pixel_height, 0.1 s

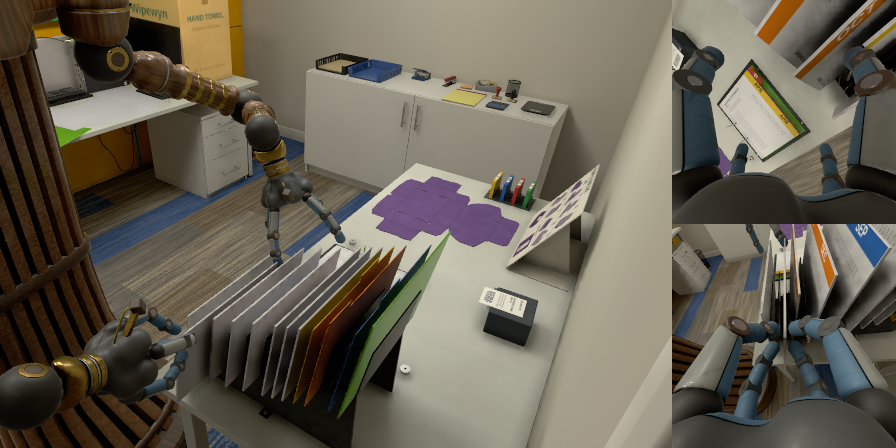R -259 662 624, 40 46 79, 32 74 -59, 26, tips 0 -23 179, 23 0 179, 0 23 179, -23 0 178. L -40 660 979, 38 89 -24, -53 0 -85, 195, tips 0 109 179, 110 0 179, 0 -110 179, -110 0 179. Base. Camera 896, 3 53 85, 100 -6 0

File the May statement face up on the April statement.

R186336227500500500492t500504500i497500500m500494499r503500500 L304239236500500500500t500500500i500500500m500500500r500500500 B500500500
